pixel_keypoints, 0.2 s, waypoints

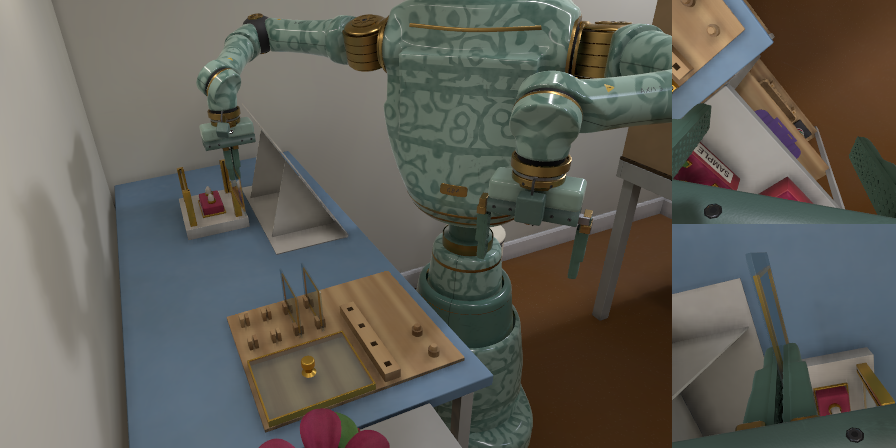R -233 -116 1191, 6 87 49, -93 23 -29, 2. L 263 47 717, 6 87 50, 88 19 -44, 110. Base. Camera 685, -6 -87 -49

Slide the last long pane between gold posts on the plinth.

R386330536397402533391404535 L699431500 B500500500
